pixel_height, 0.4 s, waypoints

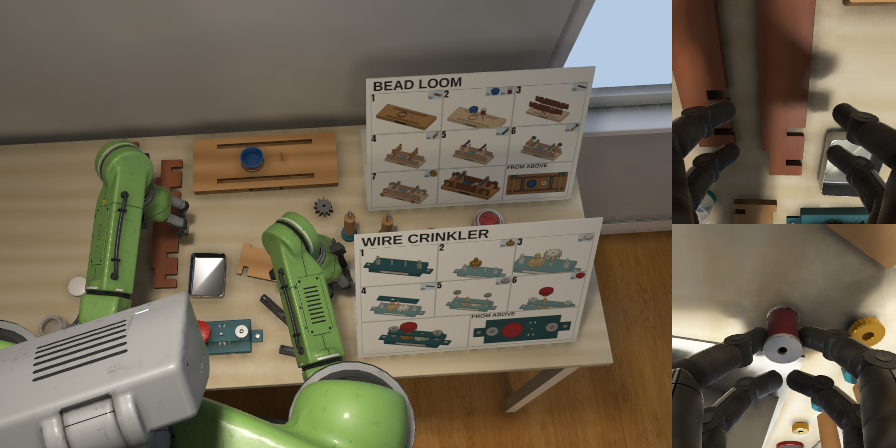R -1 1431 472, 30 95 10, -32 0 95, 19, tips 18 -17 146, 18 17 146, -18 9 143, -18 -9 143. L -346 1389 553, 0 100 0, 100 0 3, 70, tips 18 43 146, 18 -43 147, -18 -43 147, -18 43 147. Base. Camera 1469, 0 93 37, 100 0 0

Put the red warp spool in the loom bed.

R335271038500500500481t500513496i500481494m500490496r500510496 L157224080500500500501t500501500i500500500m500500500r500500500 B500500500
